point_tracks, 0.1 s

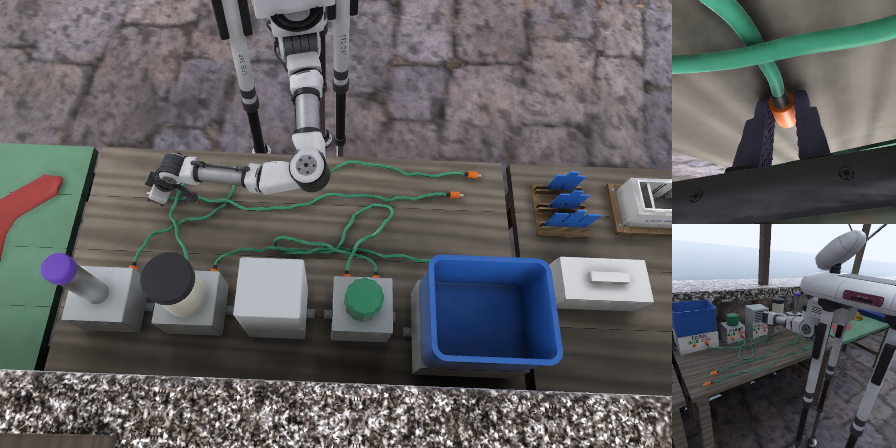R -532 -88 1470, -50 25 83, -21 90 -39, 18. Base. Camera 2139, 2 -40 -92
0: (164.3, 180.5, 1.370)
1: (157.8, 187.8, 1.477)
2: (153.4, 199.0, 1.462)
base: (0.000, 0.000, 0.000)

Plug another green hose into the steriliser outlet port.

0: (160.6, 176.6, 1.343)
1: (153.0, 187.3, 1.446)
2: (150.7, 193.4, 1.438)
